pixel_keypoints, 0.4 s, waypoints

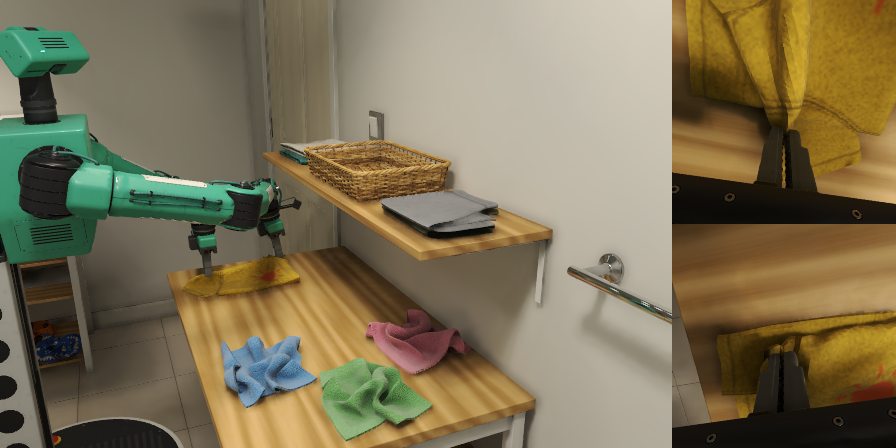R -178 92 1814, 19 91 37, 37 29 -88, 2. L -376 139 1706, 2 95 31, 38 28 -88, 4. Base. Camera 679, -2 -95 -30

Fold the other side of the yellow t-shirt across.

R430490479443539482444541486 L369509484374570485371563489 B500500500
